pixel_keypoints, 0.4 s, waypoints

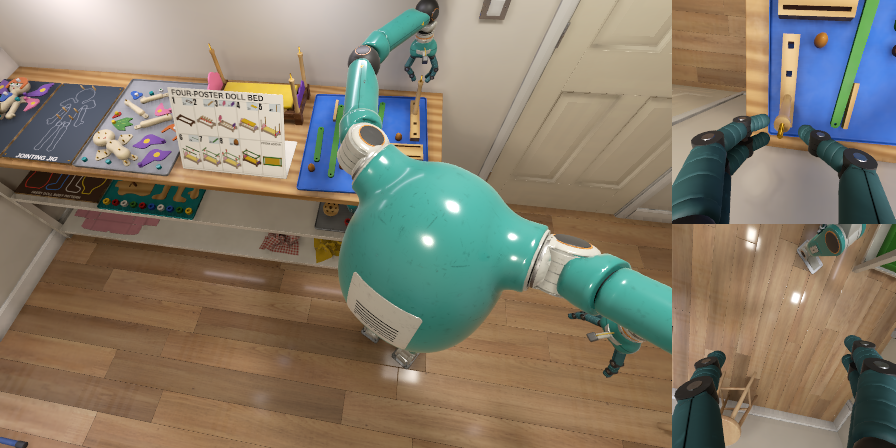R 666 308 892, 5 50 87, -19 -85 50, 126, tips 0 -75 146, 12 74 147, -12 74 147. L 312 -541 1263, 13 51 85, -99 -3 16, 31, tips 0 24 146, 12 -24 146, -12 -23 147. Base. Camera 1024, -5 -51 -86

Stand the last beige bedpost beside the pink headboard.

R784659500i500500500m500500500 L585242512575287511589285512t500500500i500500500m500500500 B500500500
